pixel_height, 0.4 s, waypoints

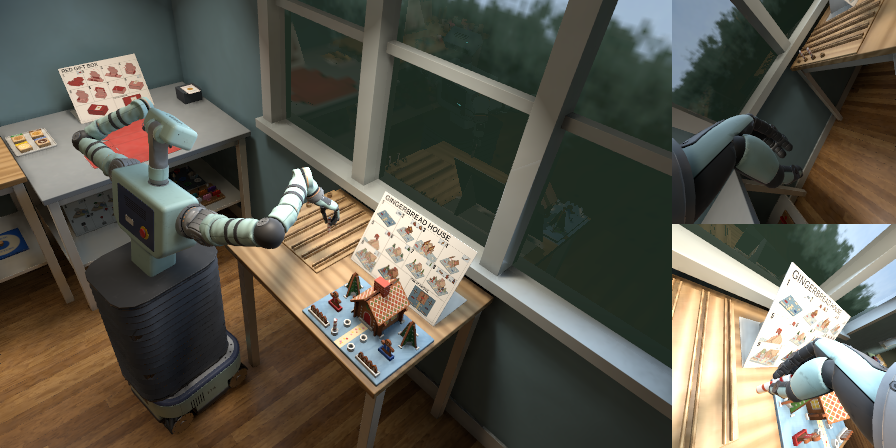R 31 1095 1336, -1 100 -2, 100 1 -9, 4, tips 13 32 105, 18 48 105, 3 48 106. L -633 1077 1783, 0 100 0, -94 0 -34, 22, tips 12 -22 105, 18 -57 105, 4 -57 105. Base. Camera 1297, 3 64 77, 100 -5 0

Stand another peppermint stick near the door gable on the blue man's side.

R334248200499542500496t499510497i500495498m501494497 L173144220500500500499t500500500i500499500m500500500 B500500500
